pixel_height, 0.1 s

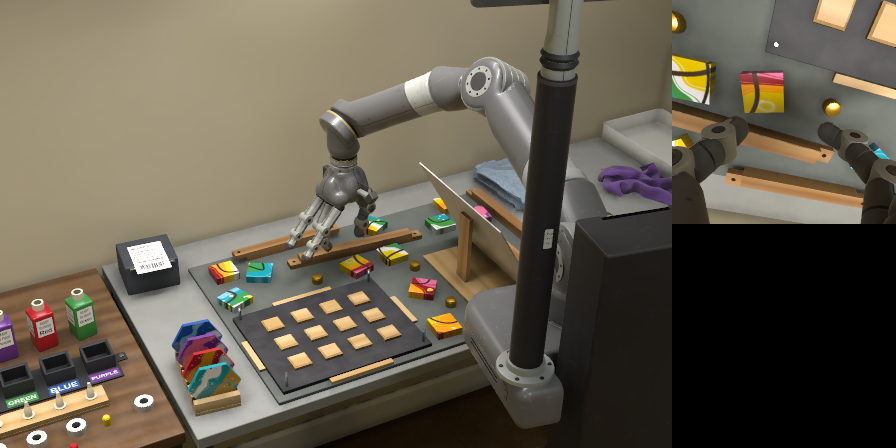R 7 1255 1987, -1 100 0, -78 -1 -62, 67, tips 0 -47 176, 30 125 157, 0 44 178, -30 125 157. Base. Camera 1363, 0 52 85, 100 1 0

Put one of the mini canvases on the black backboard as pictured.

R353238095500492499500t500500500i500500500m500500500r500500500 B500500500
